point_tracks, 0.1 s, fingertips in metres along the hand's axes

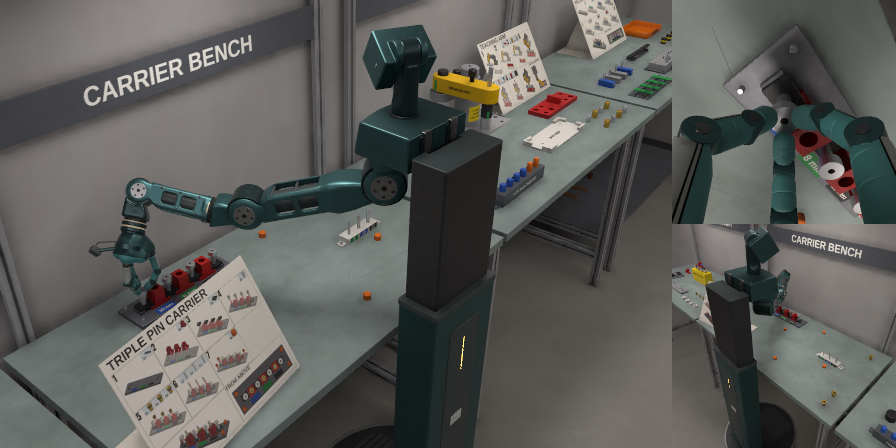R -494 156 1846, 1 85 52, 29 -50 82, 14, tips 0 -15 153, 14 8 153, -13 8 153. Base. Camera 1174, -1 -85 -52
0: (132.3, 245.0, 1.784)
1: (136.1, 288.6, 1.832)
2: (143.0, 280.9, 1.860)
3 thumb: (0.000, -0.015, 0.153)
4 index: (0.014, 0.008, 0.153)
5 middle: (-0.013, 0.008, 0.153)
base: (0.000, 0.000, 0.000)

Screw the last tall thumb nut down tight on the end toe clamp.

0: (132.5, 246.7, 1.788)
1: (135.7, 290.2, 1.836)
2: (143.9, 282.8, 1.863)
3 thumb: (0.000, -0.016, 0.153)
4 index: (0.014, 0.008, 0.152)
5 middle: (-0.013, 0.008, 0.152)
